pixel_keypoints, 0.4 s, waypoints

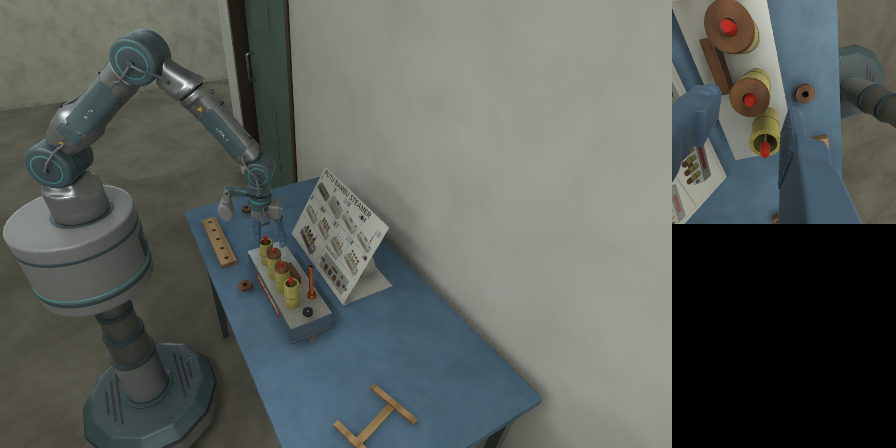R -230 54 1262, -10 80 58, -99 -7 -7, 58. Base. Camera 1009, 1 -80 -60

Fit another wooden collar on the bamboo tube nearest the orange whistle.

R409473506422528492402515520 B499500500
